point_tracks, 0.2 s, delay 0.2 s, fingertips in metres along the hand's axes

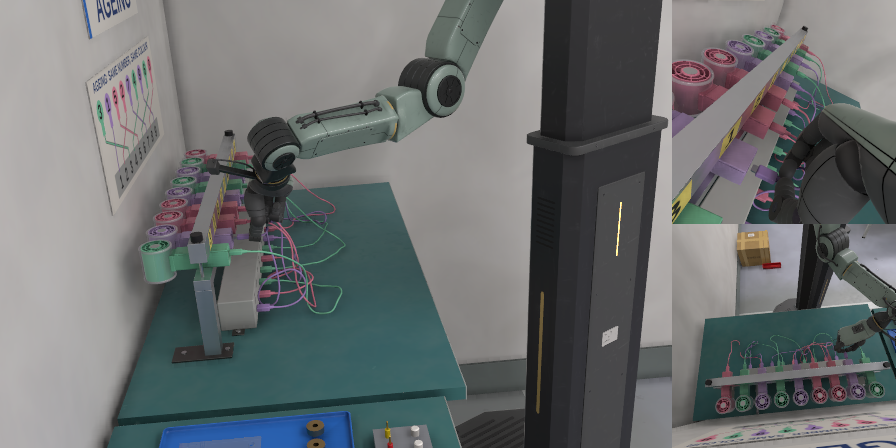R -154 27 1403, -14 91 39, -1 -40 92, 0, tips 22 47 129, 25 65 131, 8 53 78, -14 51 69. Base. Camera 713, -7 -92 -38
0: (260.7, 178.3, 1.356)
1: (254.0, 239.1, 1.394)
2: (255.0, 234.7, 1.412)
3 thumb: (0.022, 0.047, 0.129)
4 index: (0.025, 0.065, 0.131)
5 middle: (0.008, 0.053, 0.078)
6 ring: (-0.014, 0.051, 0.069)
base: (0.000, 0.000, 0.000)

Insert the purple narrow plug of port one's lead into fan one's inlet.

0: (254.5, 178.9, 1.352)
1: (248.3, 239.4, 1.392)
2: (249.2, 234.9, 1.410)
3 thumb: (0.023, 0.051, 0.127)
4 index: (0.026, 0.060, 0.129)
5 middle: (0.008, 0.053, 0.077)
